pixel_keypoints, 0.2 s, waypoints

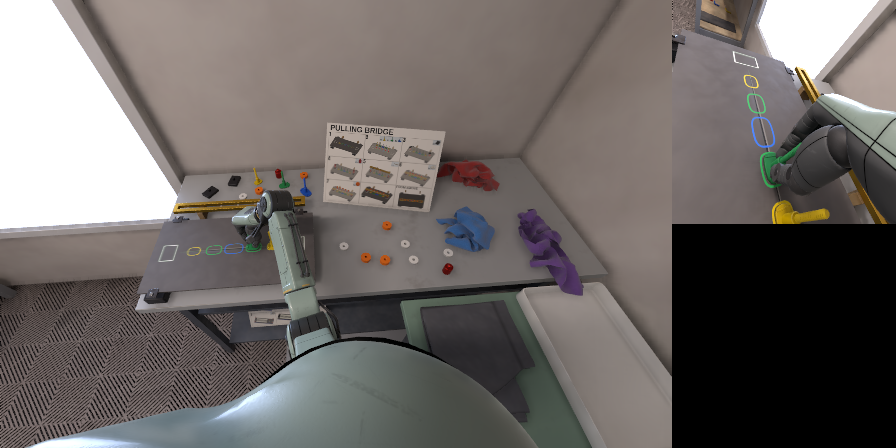R -280 58 920, -6 66 75, -84 -44 32, 1, tips 20 41 148, 22 68 150, 8 54 76, -13 52 67. Base. Head 18 52. Camera 829, 0 -62 -79

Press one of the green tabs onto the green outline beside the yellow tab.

R409488499416526501414523498t503518494i503482493m500499501r500500500
